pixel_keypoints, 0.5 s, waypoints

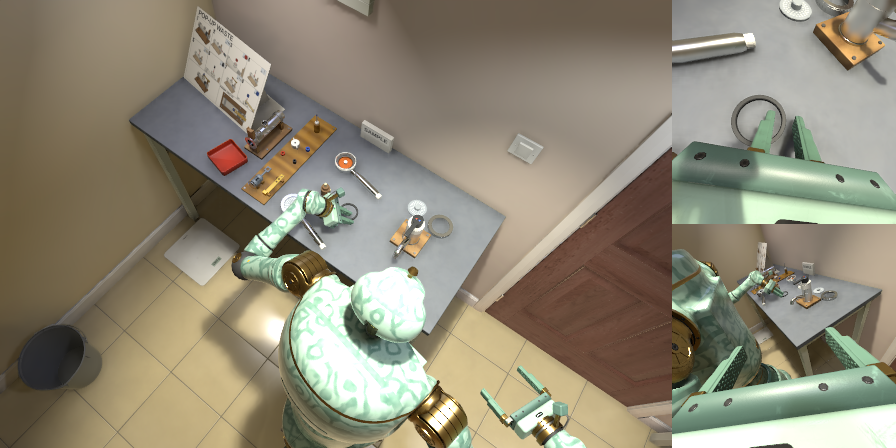R 421 398 1127, -47 -57 67, 88 -38 30, 110. L 48 -23 1629, 67 25 70, 14 88 -45, 26. Base. Camera 1456, 3 -46 -89

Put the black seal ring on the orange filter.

R703797500 L489476500513494503511484498 B500500500
